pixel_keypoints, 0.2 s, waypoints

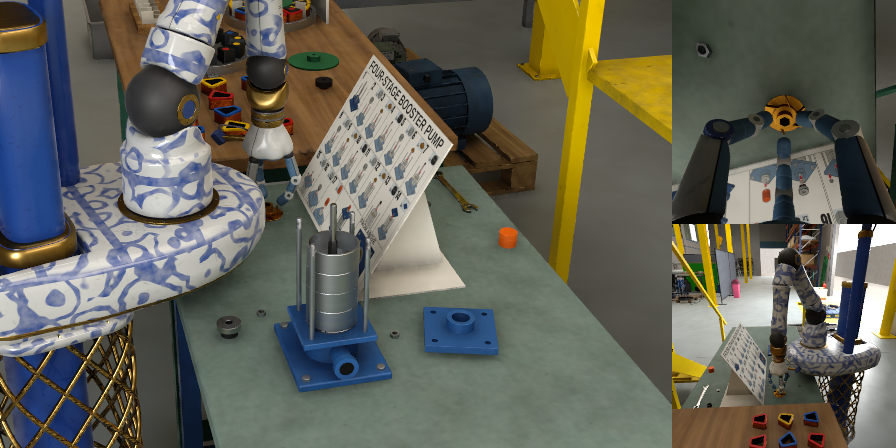R -126 -50 2050, -3 88 47, 58 -37 73, 32, tips 0 -24 147, 21 12 147, -21 12 147. Base. Camera 958, 2 -88 -47

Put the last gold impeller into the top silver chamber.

R431377504422475503441458505t500501500i499500500m500499500 B500500500
